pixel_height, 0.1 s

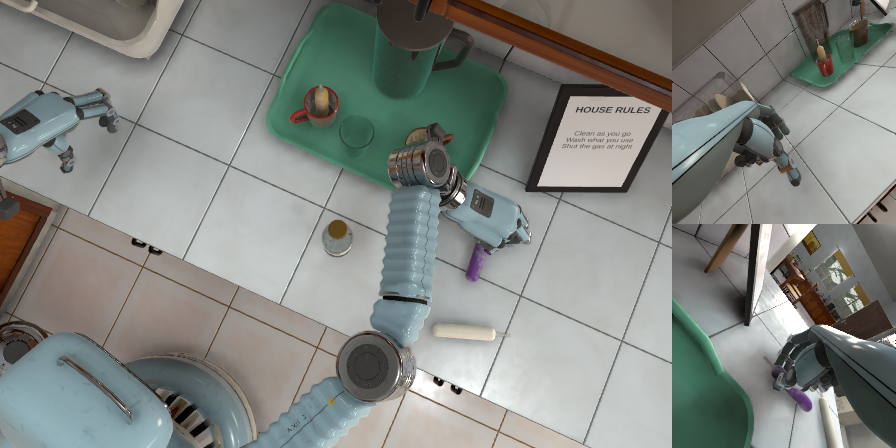R 267 1022 140, -6 98 -19, 95 0 -31, 18, tips 16 70 127, 26 104 127, 8 104 127, -9 63 59, -22 62 51. L -392 914 265, -3 98 -18, -59 -16 -79, 75, tips 16 -43 128, 25 -135 128, 7 -135 128, -9 -63 71, -20 -61 63. Camera 1049, 0 99 15, 100 0 0

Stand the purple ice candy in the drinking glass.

R492225065508499496485t503517493i498489498m499489497r499502499l501500500 L085143136500500500499t500500500i500500500m500500500r500500500l501500500
